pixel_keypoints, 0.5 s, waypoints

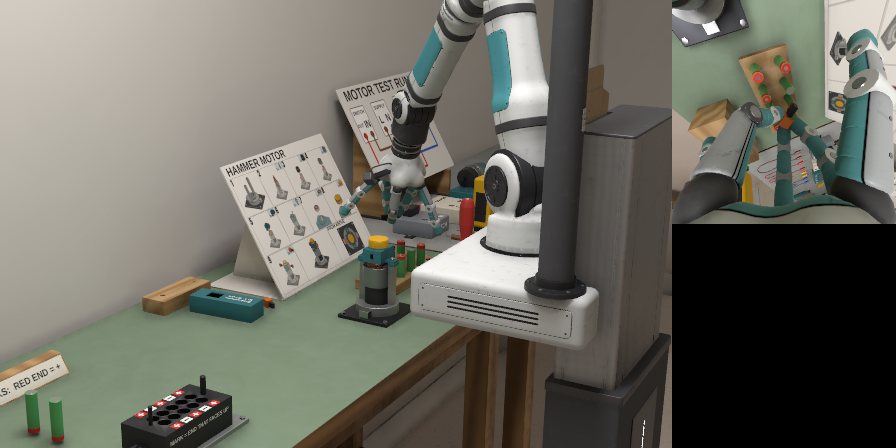R 119 -21 2187, -13 83 55, 18 -52 83, 12, tips 0 -13 147, 97 -32 141, 8 11 147, -8 11 146, -98 -32 141. Base. Camera 1594, 0 -96 -27

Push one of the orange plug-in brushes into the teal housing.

R563420479558506472553501467t500505498i501500499m497495497r502499499l500500500 B500500500
